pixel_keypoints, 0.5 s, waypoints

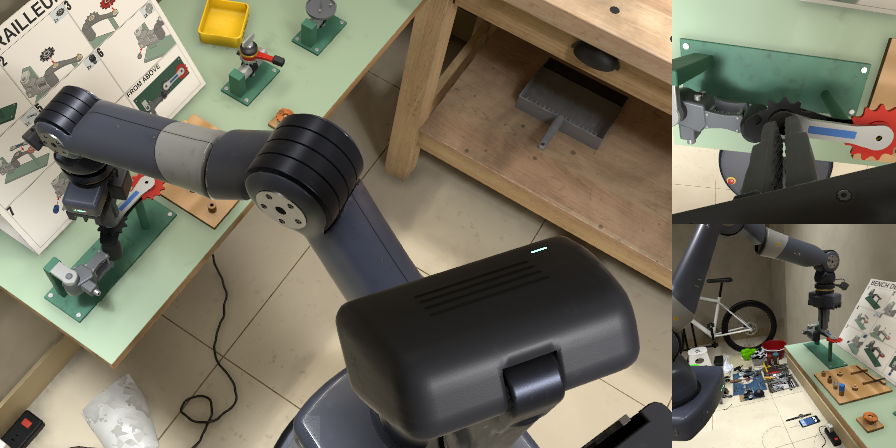R -329 -14 1159, -5 49 87, 16 -86 49, 6. Base. Camera 1147, 6 -49 -87

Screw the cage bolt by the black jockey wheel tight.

R256417500267486504280482496 B500500500
